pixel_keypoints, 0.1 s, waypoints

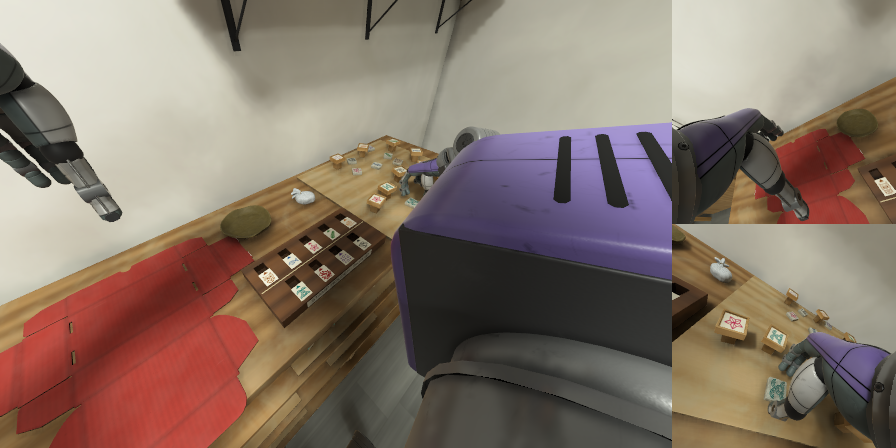R 233 -82 672, 0 73 68, -53 -58 62, 48, tips 15 15 124, 24 79 125, 6 78 125, -10 40 66. L -257 -38 232, 0 73 69, 79 42 -44, 96, tips 15 12 123, 21 -106 124, 4 -106 125, -13 -107 122. Base. Head -52 43. Camera 1240, 0 -73 -68

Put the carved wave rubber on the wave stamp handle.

R586410517585475511566455518t500499500i500500500m500500500r500500500 L128217498270476497237418498
